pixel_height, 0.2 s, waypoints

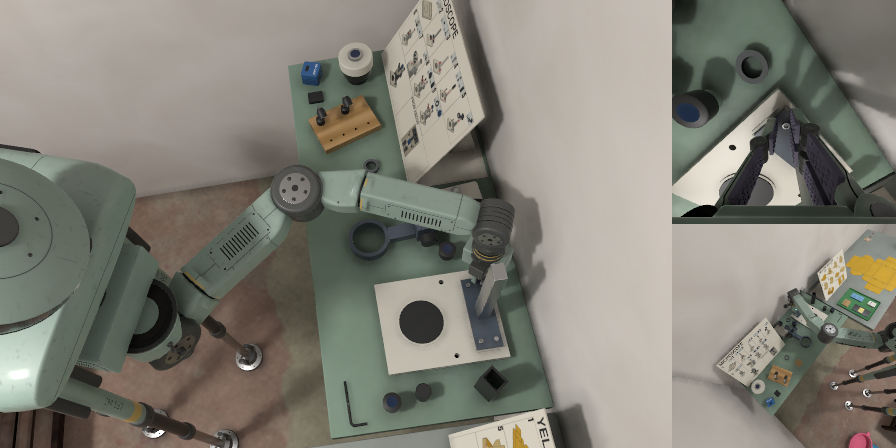R 193 1246 430, 3 100 -9, 82 -7 -56, 16. Base. Camera 1295, -9 90 42, 100 10 0

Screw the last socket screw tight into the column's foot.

R481279049498446505500 B500500500
